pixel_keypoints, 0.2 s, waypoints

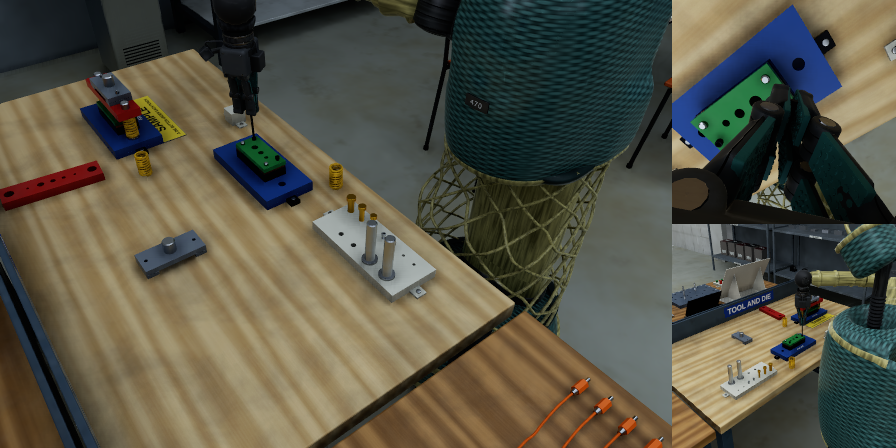R -200 -263 1282, -1 74 67, 27 -64 72, 4. Base. Camera 1632, 1 -74 -67

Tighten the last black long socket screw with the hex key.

R404247501409325502412319498 B500500500
